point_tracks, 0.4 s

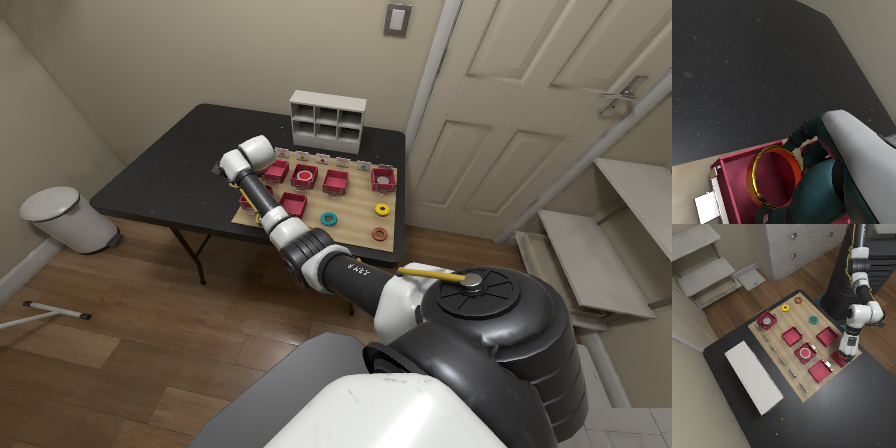R -274 -123 797, -5 61 79, -54 -68 49, 42, tips 16 9 125, 15 86 125, 6 45 63, -10 43 56, -22 42 51. Base. Head -40 49. Camera 1387, 5 -61 -79
0: (244.2, 156.4, 0.702)
1: (256.7, 191.9, 0.782)
2: (249.8, 180.7, 0.812)
3: (0.016, 0.009, 0.125)
4: (0.015, 0.086, 0.125)
5: (0.006, 0.045, 0.063)
6: (-0.010, 0.043, 0.056)
7: (-0.022, 0.042, 0.051)
base: (0.000, 0.000, 0.000)
head: (-0.698, 0.854)

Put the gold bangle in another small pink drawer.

0: (247.4, 166.7, 0.733)
1: (258.3, 198.4, 0.817)
2: (253.2, 190.0, 0.840)
3: (0.016, 0.020, 0.124)
4: (0.016, 0.074, 0.125)
5: (0.006, 0.045, 0.062)
6: (-0.010, 0.044, 0.055)
7: (-0.021, 0.042, 0.051)
